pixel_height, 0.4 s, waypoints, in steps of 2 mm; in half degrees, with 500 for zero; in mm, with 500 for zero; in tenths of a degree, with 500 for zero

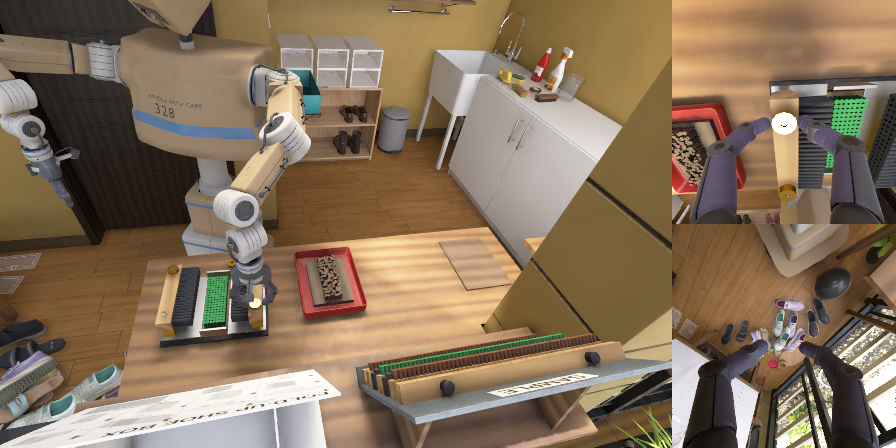R -745 704 800, 0 100 0, 75 0 -67, 36, tips 0 -27 146, 0 26 146. L -146 770 520, 0 100 0, -99 0 -16, 31, tips 0 24 146, 0 -24 146. Base. Camera 1689, 6 68 73, 100 -8 0

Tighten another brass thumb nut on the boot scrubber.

R064198493t500500500i500500500 L254301459500390500501t500500500i500500501 B500500500
